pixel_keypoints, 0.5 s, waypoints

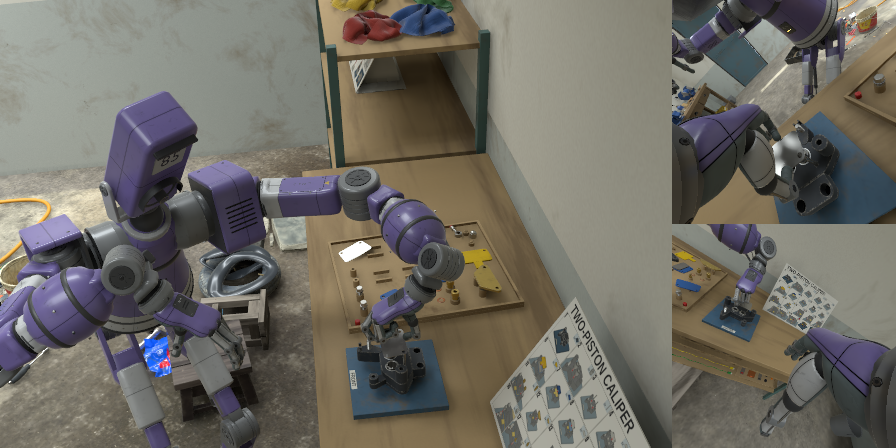R -229 230 1359, 8 83 56, 99 1 -16, 96, tips 15 -12 123, 21 106 124, 4 106 125, -13 107 122. L 117 246 1584, 9 88 47, 100 -8 -4, 28, tips 16 -18 107, 16 -77 108, 7 -44 67, -10 -41 60. Base. Camera 2014, -7 -83 -55

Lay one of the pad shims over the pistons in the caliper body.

R359613500 L553603503563674502548676502t500497499i500504499m500500499r500500500 B500500500
